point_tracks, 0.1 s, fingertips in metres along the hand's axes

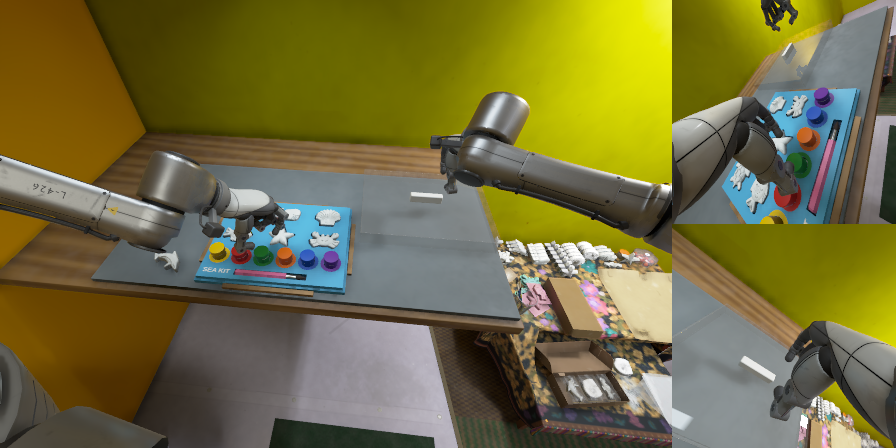R 252 -100 719, 0 69 73, 11 -72 68, 27, tips 15 20 122, 17 81 123, 7 47 80, -11 43 71. L -151 35 648, 0 70 72, -72 49 -48, 27, tips 15 -21 122, 17 -81 123, 7 -47 80, -11 -44 71. Base. Head 15 46. Camera 574, 0 -70 -71
0: (458.7, 133.3, 0.631)
1: (445.2, 186.2, 0.703)
2: (442.5, 173.4, 0.735)
3 thumb: (0.015, 0.020, 0.122)
4 index: (0.017, 0.081, 0.123)
5 middle: (0.007, 0.047, 0.080)
6 ring: (-0.011, 0.043, 0.071)
10: (252.2, 196.0, 0.562)
11: (253.5, 245.5, 0.637)
12: (272.2, 234.0, 0.660)
13 thumb: (0.015, -0.021, 0.122)
14 index: (0.017, -0.081, 0.123)
15 middle: (0.007, -0.047, 0.080)
16 ring: (-0.011, -0.044, 0.071)
base: (0.000, 0.000, 0.000)
head: (0.268, 0.801)

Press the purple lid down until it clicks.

0: (458.8, 133.3, 0.631)
1: (445.2, 186.3, 0.702)
2: (442.5, 173.4, 0.735)
5 middle: (0.007, 0.047, 0.079)
10: (279.6, 196.5, 0.557)
11: (277.2, 245.7, 0.632)
12: (296.4, 235.2, 0.653)
14 index: (0.017, -0.080, 0.123)
15 middle: (0.007, -0.048, 0.079)
16 ring: (-0.011, -0.044, 0.070)
